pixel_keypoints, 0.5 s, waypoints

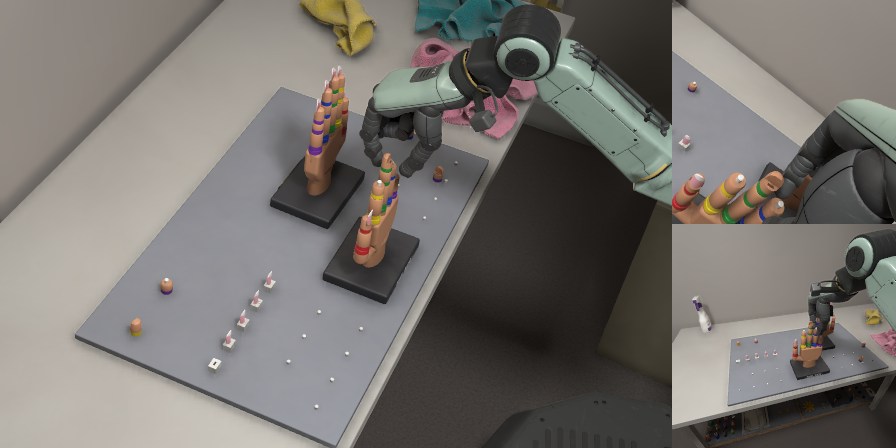R 77 -84 1491, -13 71 69, -91 -37 20, 9, tips 19 37 148, 21 76 150, 8 54 77, -13 50 70. Base. Camera 1154, 10 -72 -69

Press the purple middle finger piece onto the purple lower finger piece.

R559243468555363469532350470t500497501i500501500m500499512r500499509 B500500500
